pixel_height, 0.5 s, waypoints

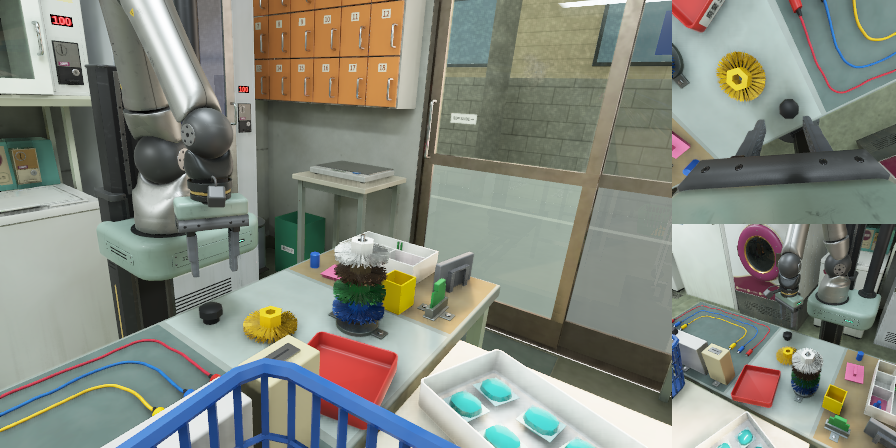R -197 290 630, 0 100 -1, -89 -1 -46, 53. Camera 399, 1 31 95, 100 -4 0

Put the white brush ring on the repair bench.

R265221192501479500500
